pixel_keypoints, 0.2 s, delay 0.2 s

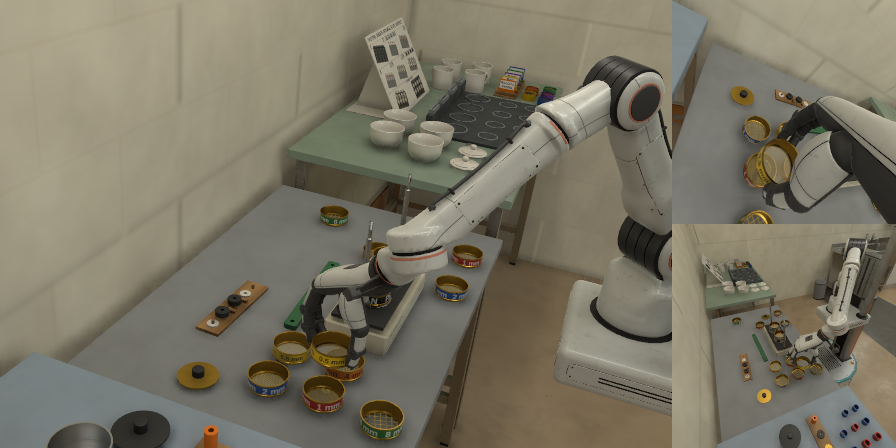R -5 215 1346, -11 89 45, -64 -41 65, 73, tips 21 18 176, 33 112 178, 8 113 178, -14 60 80, -31 60 72. Base. Camera 1688, 9 -89 -45

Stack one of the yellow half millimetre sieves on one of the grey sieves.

R550538534554640535529607531t501519498i499491499m500491498r499502499l501500500
